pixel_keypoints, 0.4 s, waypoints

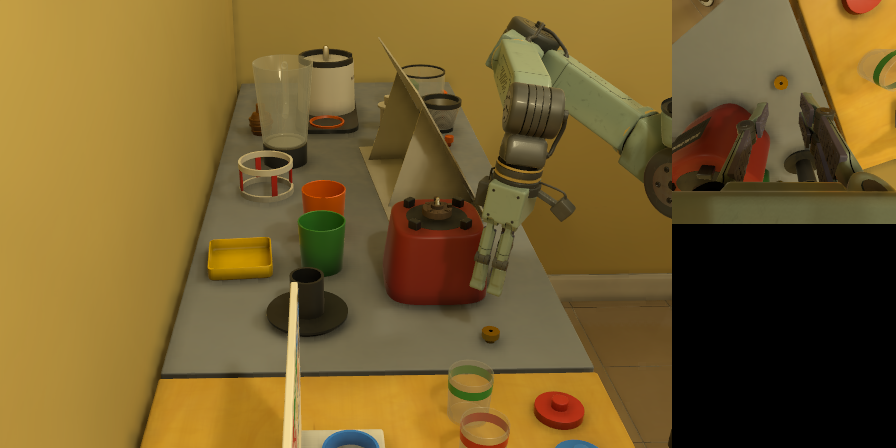R 228 71 1172, -13 90 42, -47 32 -83, 40. Base. Camera 700, 0 -90 -45

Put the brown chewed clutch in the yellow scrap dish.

R665343517641444524630465509 B500500500
